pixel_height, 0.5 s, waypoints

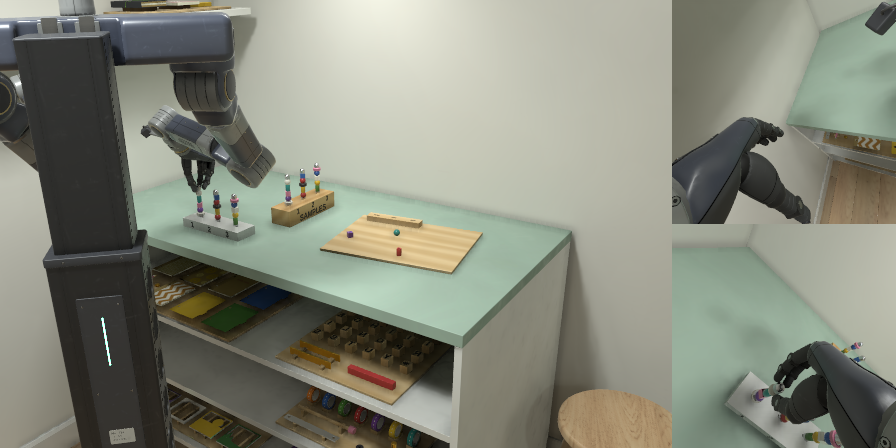R -408 559 1785, 1 100 0, 49 0 87, 15, tips 14 31 124, 25 61 125, 6 62 126, -10 42 56, -22 42 51. L -723 437 1650, 0 100 0, 17 0 -99, 96, tips 15 12 123, 21 -106 124, 4 -106 125, -13 -107 122, -28 -104 102. Base. Camera 683, -1 36 93, 100 2 0

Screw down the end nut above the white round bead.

R197185123500384500505t500498500i499502500m500504500r500500506l500498507 L062158245500500500500 B499499500
